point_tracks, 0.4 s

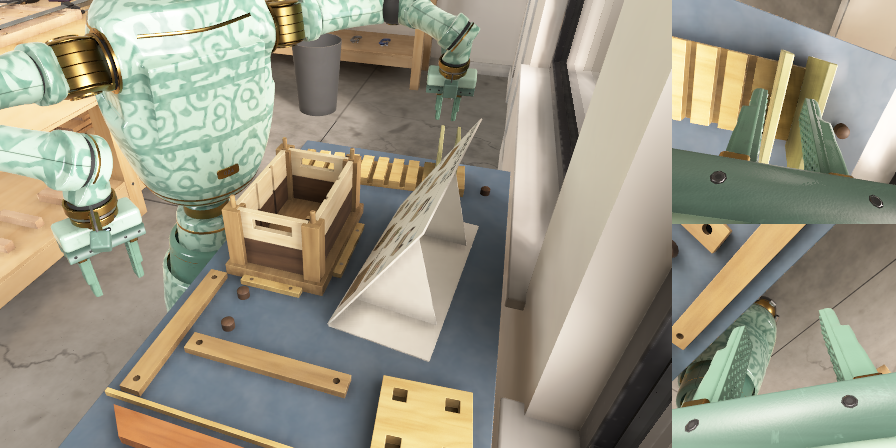R -346 85 763, -1 80 60, -74 39 -54, 56. L 276 -275 1212, 4 65 76, 98 14 -17, 27. Base. Camera 682, 0 -80 -60
0: (94.3, 215.0, 0.692)
1: (139.2, 266.2, 0.784)
2: (91.9, 287.9, 0.743)
10: (451.7, 70.8, 1.121)
11: (454.4, 114.4, 1.208)
12: (435.3, 112.5, 1.216)
base: (0.000, 0.000, 0.000)

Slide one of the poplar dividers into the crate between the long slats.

10: (449.7, 78.8, 1.133)
11: (452.8, 121.4, 1.219)
12: (433.8, 119.6, 1.227)
